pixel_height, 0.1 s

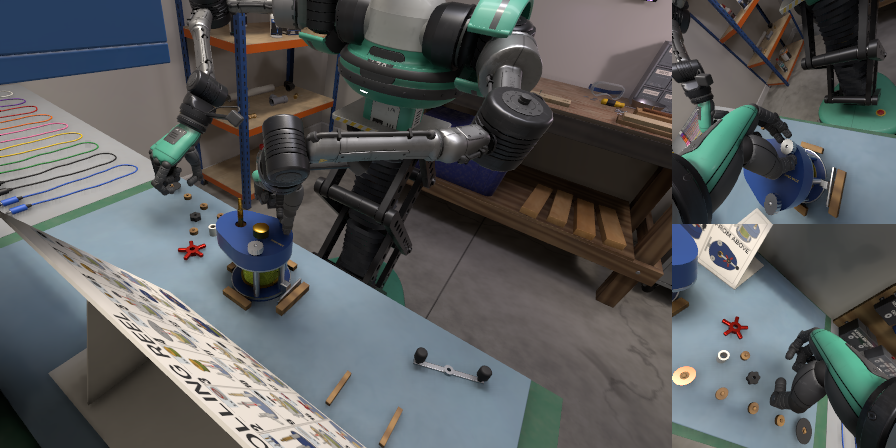R -286 433 634, -1 100 0, -57 -1 -82, 19, tips 17 24 106, 17 71 107, 7 43 74, -10 40 66, -21 39 59. L -43 372 488, -1 100 4, 19 4 -98, 26, tips 15 -26 124, 24 -67 126, 6 -67 125, -10 -40 66, -22 -40 59. Base. Camera 525, 8 60 79, 99 -12 0

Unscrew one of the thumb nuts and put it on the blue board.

R181189093500500500499t500501501i500500500m500500500r500500500l500500500 L286219152499500499499t500499500i500500500m500500500r500500499l500501501 B500500500
